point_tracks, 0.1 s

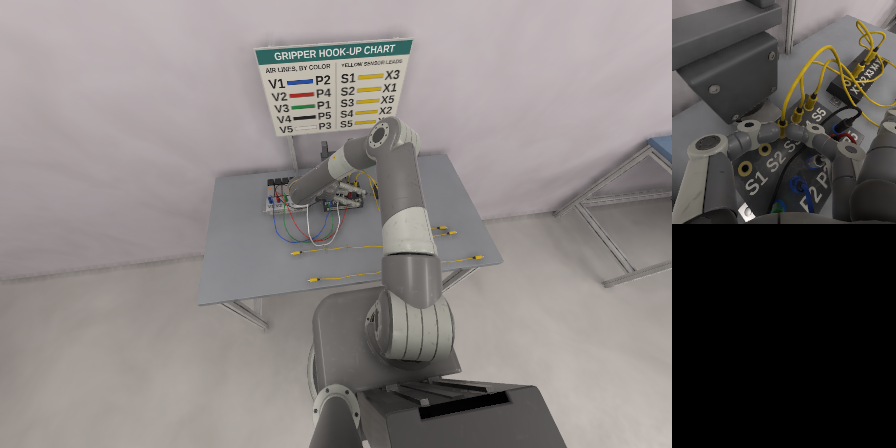R 20 -179 1094, 52 -22 82, 77 54 -34, 5, tips 0 -17 159, 30 126 156, 0 11 162, -30 126 156. Base. Camera 1763, 0 -52 -86
0: (324.7, 185.7, 0.995)
1: (337.4, 181.9, 1.098)
2: (341.7, 184.6, 1.090)
3: (0.000, -0.017, 0.159)
4: (0.030, 0.126, 0.156)
5: (0.000, 0.011, 0.162)
6: (-0.030, 0.126, 0.156)
base: (0.000, 0.000, 0.000)

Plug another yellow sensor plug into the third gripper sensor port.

0: (324.7, 186.3, 0.998)
1: (337.8, 182.8, 1.101)
2: (341.2, 185.0, 1.094)
3: (0.000, -0.007, 0.153)
5: (0.000, -0.005, 0.152)
